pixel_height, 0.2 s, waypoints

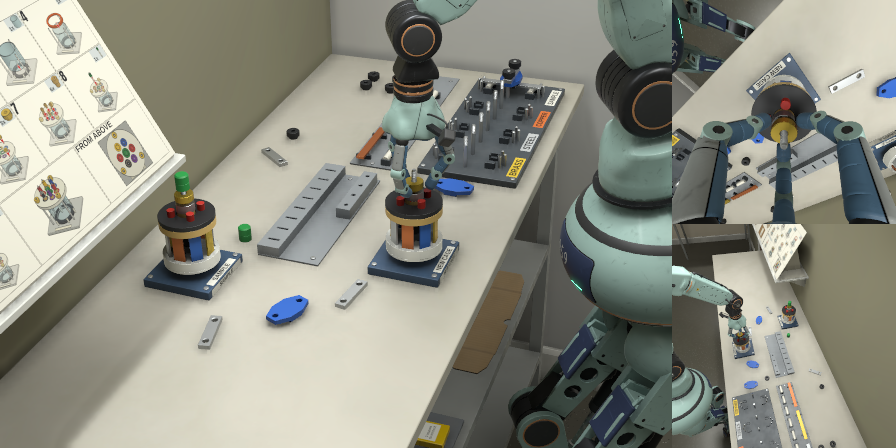R 90 825 1457, 0 100 0, -100 0 0, 35, tips 0 -25 147, 22 12 146, -22 12 147. Base. Camera 977, -2 52 85, 100 4 0

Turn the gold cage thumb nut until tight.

R413180152500449500499t500501500i499501500m500500500 B500500500
